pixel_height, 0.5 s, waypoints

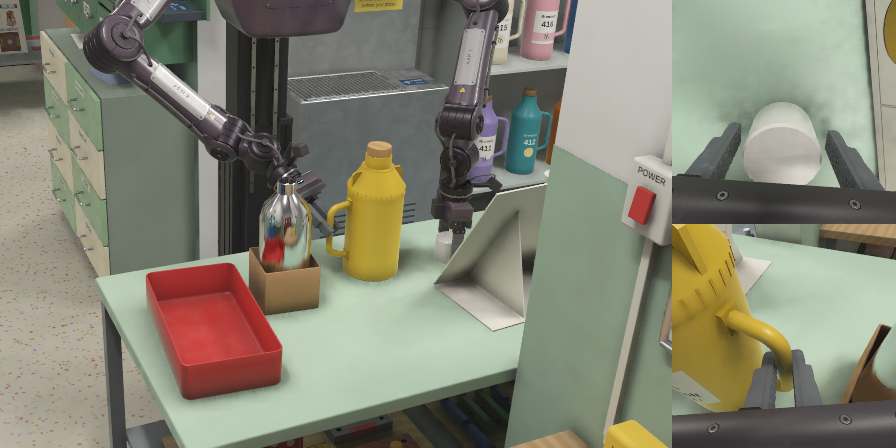R 32 812 1683, 70 55 -46, -56 1 -83, 13. L 289 901 1793, 0 100 0, 19 0 -98, 78. Base. Camera 924, 2 43 90, 100 -5 0

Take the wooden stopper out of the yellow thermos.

R329227112499500500487 L452216098500500500488 B500500500
